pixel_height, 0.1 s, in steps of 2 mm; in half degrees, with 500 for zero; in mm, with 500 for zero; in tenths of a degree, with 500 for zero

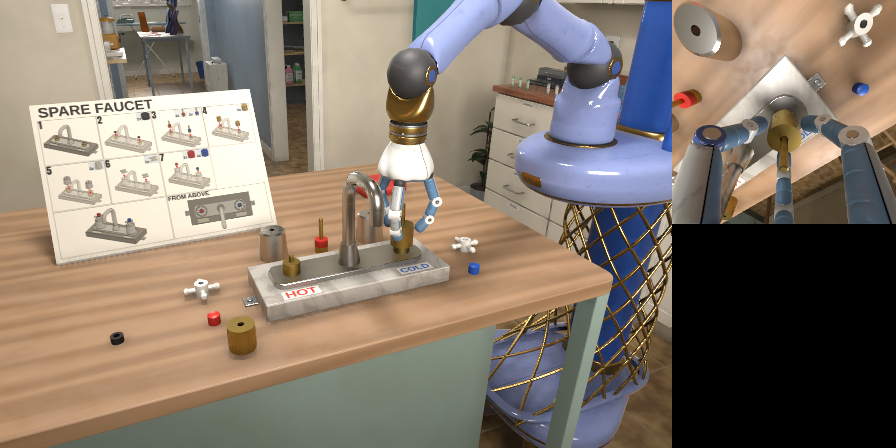R 110 361 793, -1 100 0, 63 1 -77, 45, tips 0 -30 146, 26 15 147, -27 15 147. Base. Camera 1290, 0 41 91, 100 1 0

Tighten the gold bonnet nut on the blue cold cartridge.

R401224465500445500501t500500500i500500500m500500500 B500500500
